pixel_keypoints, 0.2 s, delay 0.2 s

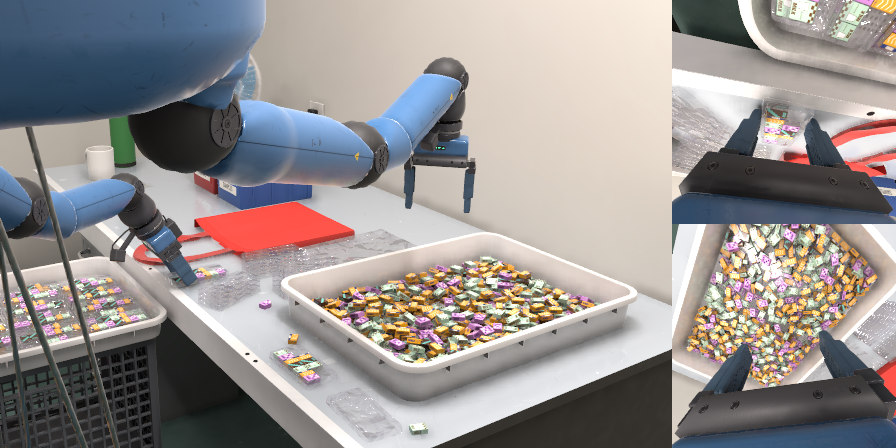R 186 -39 1418, -2 95 32, -98 -8 18, 94. L -324 102 1643, 40 74 54, -56 -27 78, 61. Camera 1410, 2 -95 -32

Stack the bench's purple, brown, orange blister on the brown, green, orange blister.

L314508496337562495350578499
